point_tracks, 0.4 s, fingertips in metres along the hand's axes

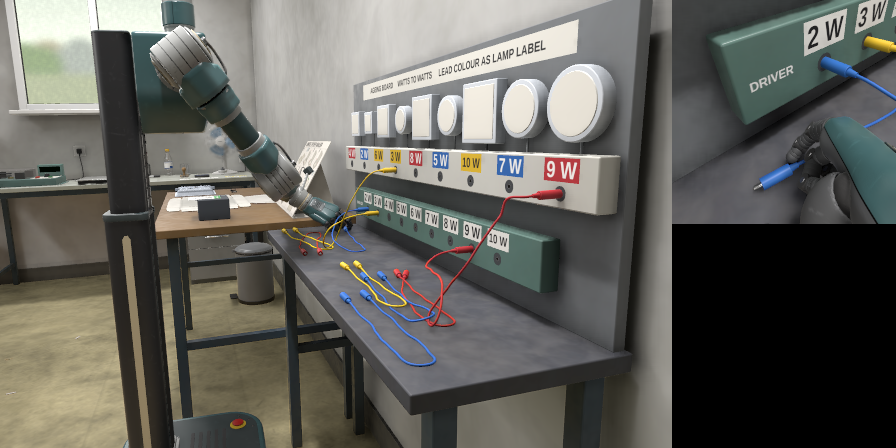R 12 10 1587, 43 64 64, 78 9 -62, 42, tips 15 8 118, 14 86 119, 6 43 74, -10 40 66, -22 39 60. Base. Camera 1085, -3 -98 -18
0: (322.3, 201.4, 1.511)
1: (331.4, 225.2, 1.606)
2: (346.5, 227.0, 1.568)
3 thumb: (0.015, 0.008, 0.118)
4 index: (0.014, 0.086, 0.119)
5 middle: (0.006, 0.043, 0.074)
6 ring: (-0.010, 0.040, 0.066)
7 little: (-0.022, 0.039, 0.060)
base: (0.000, 0.000, 0.000)

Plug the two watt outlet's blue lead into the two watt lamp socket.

0: (326.3, 195.3, 1.505)
1: (336.5, 222.1, 1.589)
2: (346.1, 223.3, 1.565)
3 thumb: (0.017, 0.023, 0.106)
4 index: (0.017, 0.069, 0.108)
7 little: (-0.021, 0.039, 0.060)
